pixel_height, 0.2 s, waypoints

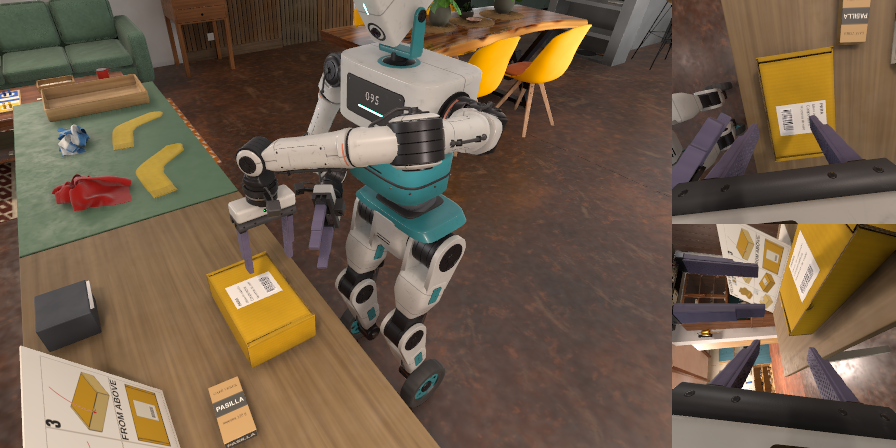R -40 683 756, -13 31 -94, 18 94 29, 80. L -149 648 703, 0 100 0, -84 0 -55, 86. Base. Camera 818, 0 62 79, 100 0 0

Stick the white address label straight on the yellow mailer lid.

R318253134500500500500 L273254200500500499514 B500500500
